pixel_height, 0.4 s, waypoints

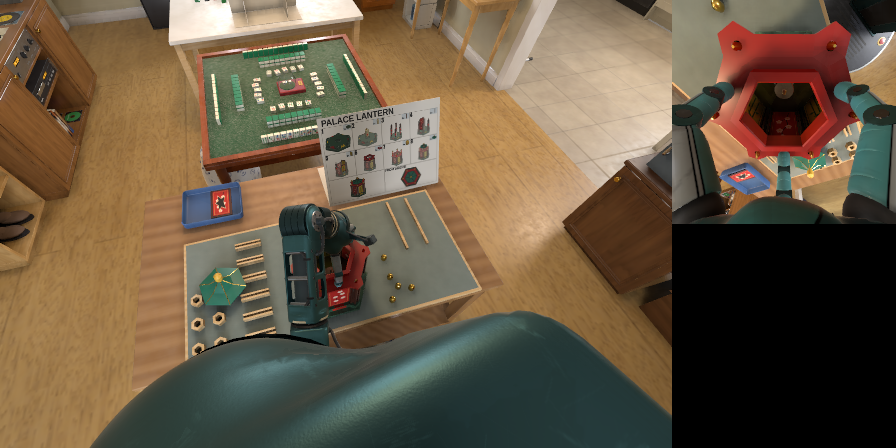R -14 700 356, 0 100 0, -70 0 -71, 126, tips 0 -71 152, 62 36 152, -62 36 152. Base. Head -37 57. Camera 893, 0 84 54, 100 0 0

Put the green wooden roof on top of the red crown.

R324250220500500500483t500509500i490495500m509495500 B500500500
